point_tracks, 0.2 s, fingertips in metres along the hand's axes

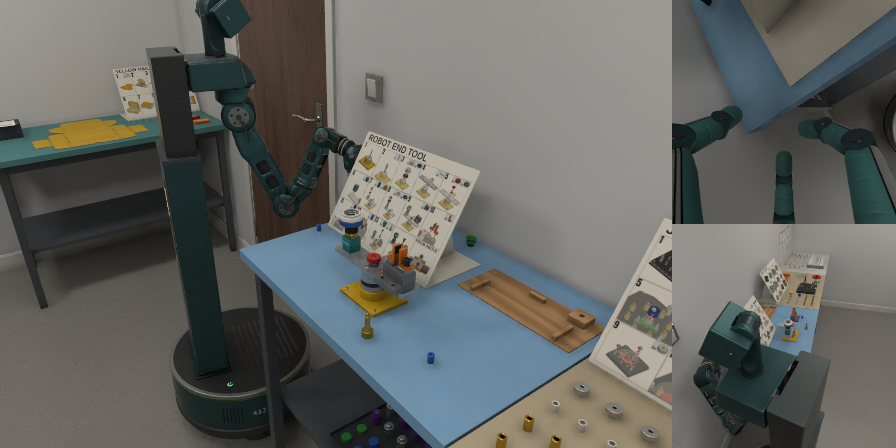R 120 -106 1672, 47 88 6, -70 32 64, 55, tips 0 -56 152, 22 13 152, -22 13 153. Base. Camera 1529, -2 -90 -44
0: (355.0, 157.4, 1.665)
1: (380.9, 186.1, 1.648)
2: (363.7, 194.5, 1.696)
3 thumb: (0.000, -0.056, 0.152)
4 index: (0.022, 0.013, 0.152)
5 middle: (-0.022, 0.013, 0.153)
base: (0.000, 0.000, 0.000)

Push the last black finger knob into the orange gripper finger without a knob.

0: (358.0, 152.3, 1.652)
1: (385.6, 179.2, 1.627)
2: (369.7, 189.3, 1.678)
4 index: (0.023, 0.013, 0.152)
5 middle: (-0.023, 0.013, 0.153)
